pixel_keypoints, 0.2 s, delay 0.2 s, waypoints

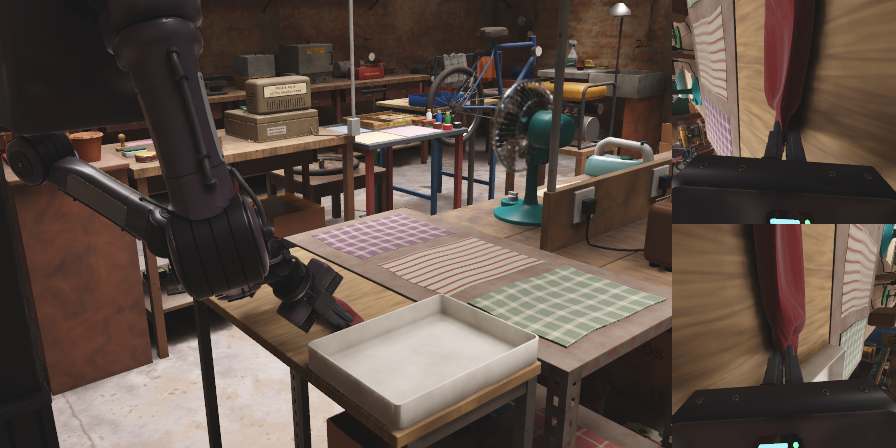R 13 169 1111, 59 53 61, 55 -82 18, 3. L -96 127 1256, 60 52 60, -54 82 -18, 4. Base. Camera 526, -3 -95 -30

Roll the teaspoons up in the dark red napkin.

R461595497500652496505639496 L408553497444609496452590497 B500500500
